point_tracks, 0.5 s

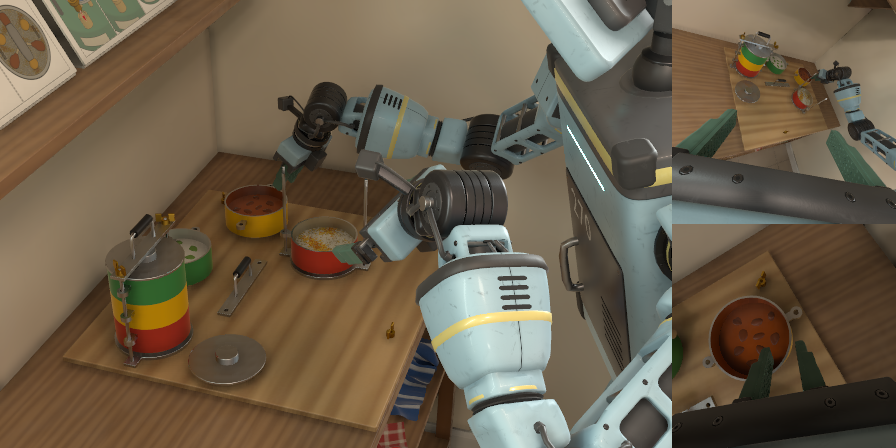R -100 -88 1991, -39 61 69, 58 -43 70, 28. L 49 -4 1217, -38 8 92, 68 -66 33, 110. Base. Camera 1074, 0 -85 -53
0: (306.7, 138.0, 1.908)
1: (276.6, 183.4, 1.974)
2: (291.6, 173.6, 2.008)
10: (421.6, 210.4, 1.107)
11: (411.0, 184.5, 1.239)
12: (339.4, 255.4, 1.195)
base: (0.000, 0.000, 0.000)

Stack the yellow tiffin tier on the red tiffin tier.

0: (299.7, 138.6, 1.918)
1: (272.0, 181.7, 1.992)
2: (290.3, 173.3, 2.022)
10: (421.9, 210.4, 1.106)
11: (411.3, 184.4, 1.239)
12: (339.6, 255.3, 1.195)
